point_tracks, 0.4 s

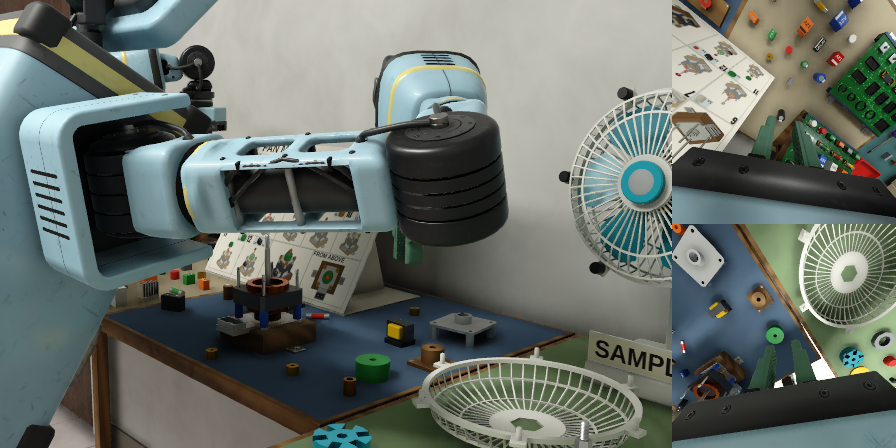R 91 36 983, -1 99 16, 36 16 -92, 22. L -285 -120 1613, -2 98 17, -92 -8 37, 24. Base. Camera 371, 1 -99 -17
0: (409.4, 155.9, 0.963)
1: (399.6, 248.1, 1.002)
2: (414.6, 254.5, 0.963)
10: (196.3, 106.0, 1.592)
11: (188.0, 164.1, 1.621)
12: (206.4, 165.3, 1.604)
base: (0.000, 0.000, 0.000)

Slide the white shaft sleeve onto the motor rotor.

0: (409.2, 155.7, 0.963)
1: (399.4, 247.9, 1.002)
2: (414.4, 254.3, 0.963)
10: (205.9, 107.1, 1.627)
11: (196.4, 164.9, 1.639)
12: (217.1, 164.3, 1.656)
